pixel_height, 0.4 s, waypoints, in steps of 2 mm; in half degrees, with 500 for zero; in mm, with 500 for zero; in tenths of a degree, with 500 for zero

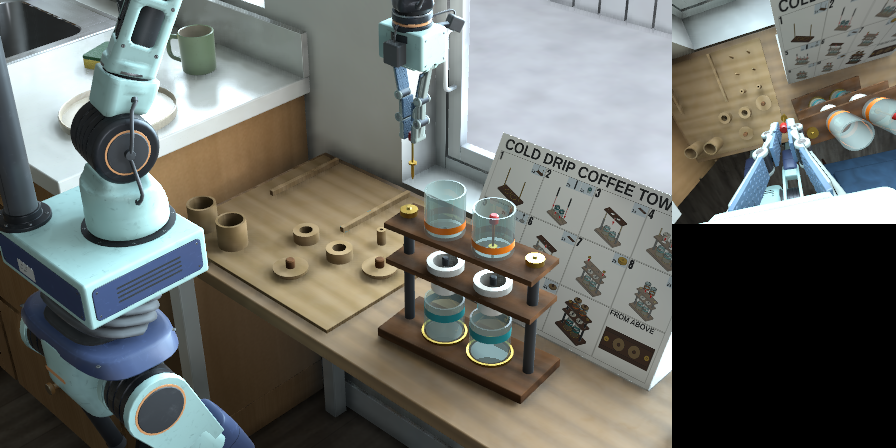R 91 799 1586, 0 100 1, 69 1 -72, 13. Base. Camera 1881, -2 53 85, 100 4 0

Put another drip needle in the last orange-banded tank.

R438112580499500499487
